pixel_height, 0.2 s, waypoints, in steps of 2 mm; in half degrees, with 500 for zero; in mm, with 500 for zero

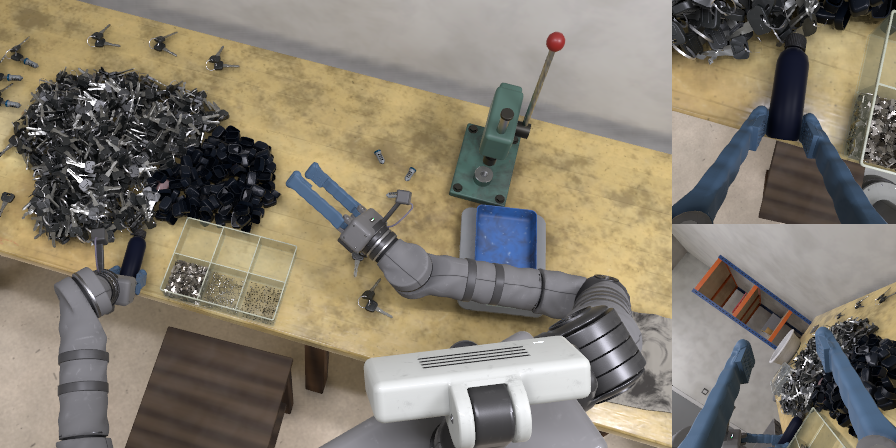R -16 1340 721, -74 -15 65, 38 71 60, 68. L -357 1530 602, 7 87 49, 99 0 -15, 34. Camera 2303, 3 90 43, 100 -3 0

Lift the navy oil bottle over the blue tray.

L125273394500500500490
